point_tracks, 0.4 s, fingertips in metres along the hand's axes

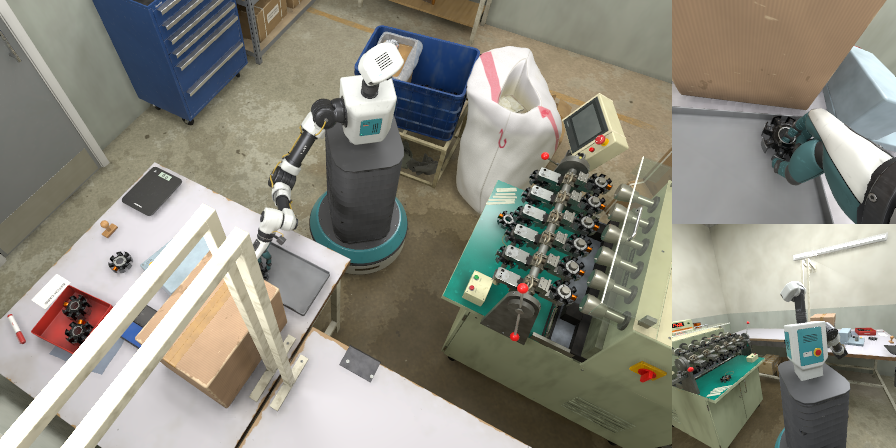R -280 178 1821, 18 71 68, -82 49 -30, 12, tips 15 28 124, 15 66 125, 7 44 67, -10 40 60, -21 40 54. Base. Camera 2469, 0 -53 -85
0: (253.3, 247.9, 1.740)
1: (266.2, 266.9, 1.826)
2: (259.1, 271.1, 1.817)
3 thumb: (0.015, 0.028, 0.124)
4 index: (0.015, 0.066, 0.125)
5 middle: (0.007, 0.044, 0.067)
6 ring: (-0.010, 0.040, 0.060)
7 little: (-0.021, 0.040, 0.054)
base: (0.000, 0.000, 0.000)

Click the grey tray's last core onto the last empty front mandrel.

0: (251.4, 240.8, 1.696)
1: (263.2, 261.3, 1.780)
2: (258.6, 264.1, 1.774)
3 thumb: (0.018, 0.057, 0.114)
4 index: (0.020, 0.038, 0.113)
5 middle: (0.007, 0.044, 0.064)
6 ring: (-0.010, 0.041, 0.057)
7 little: (-0.021, 0.041, 0.051)
